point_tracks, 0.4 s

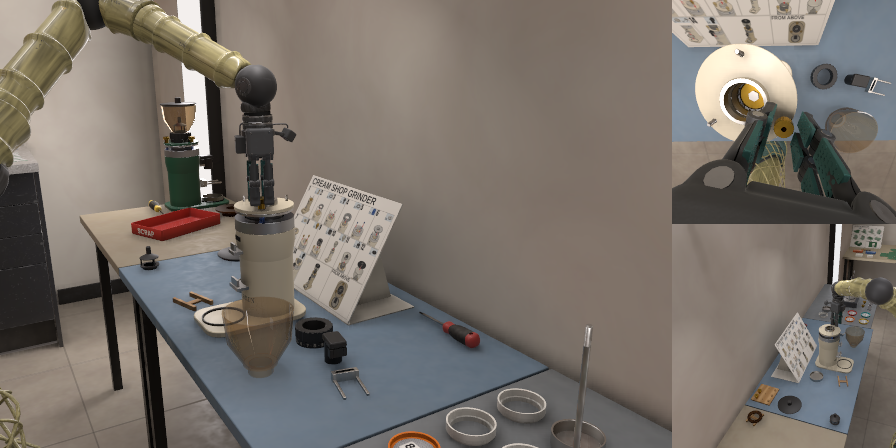R -163 -63 1319, 1 96 27, 23 26 -94, 31. Base. Camera 594, -1 -96 -27
0: (257.4, 138.5, 1.287)
1: (258.5, 191.3, 1.343)
2: (261.2, 196.4, 1.295)
base: (0.000, 0.000, 0.000)

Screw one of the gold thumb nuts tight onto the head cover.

0: (257.4, 138.1, 1.287)
1: (249.9, 192.3, 1.330)
2: (269.8, 194.4, 1.308)
